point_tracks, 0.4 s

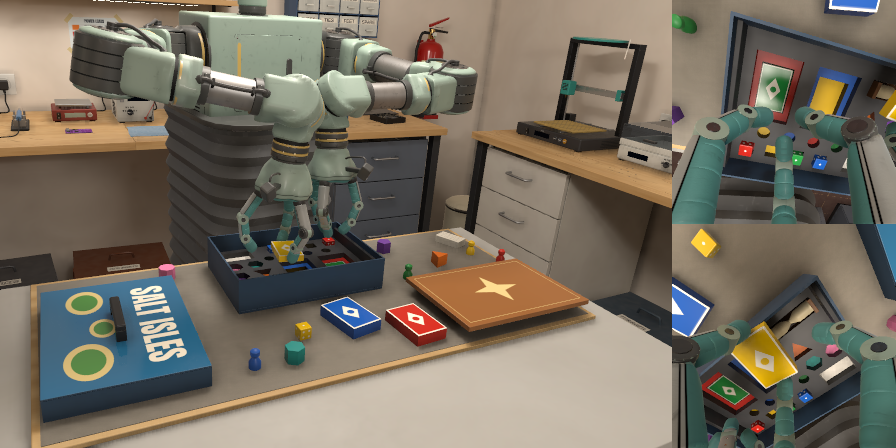R -103 36 972, -18 93 31, -73 -34 59, 67, tips 0 -43 146, 33 19 146, -38 23 147. L -8 6 1082, 0 97 24, -32 23 -92, 25, tips 0 20 147, 18 -10 147, -18 -10 146. Base. Camera 501, 6 -93 -36
0: (284.9, 175.9, 0.935)
1: (291.6, 253.9, 0.946)
2: (257.0, 235.3, 0.998)
3: (0.000, -0.043, 0.146)
4: (0.033, 0.019, 0.146)
5: (-0.038, 0.023, 0.147)
10: (330.7, 162.2, 1.053)
11: (326.7, 228.9, 1.062)
12: (334.6, 223.3, 1.103)
13: (0.000, 0.020, 0.147)
14: (0.018, -0.010, 0.147)
15: (-0.018, -0.010, 0.146)
base: (0.000, 0.000, 0.000)

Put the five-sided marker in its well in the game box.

0: (301.0, 191.5, 1.011)
1: (306.7, 261.6, 1.029)
2: (275.2, 248.5, 1.063)
3: (0.000, -0.038, 0.145)
4: (0.034, 0.020, 0.146)
5: (-0.034, 0.017, 0.146)
10: (374.5, 158.7, 1.133)
11: (364.7, 219.5, 1.154)
12: (375.5, 214.3, 1.190)
15: (-0.017, -0.011, 0.146)
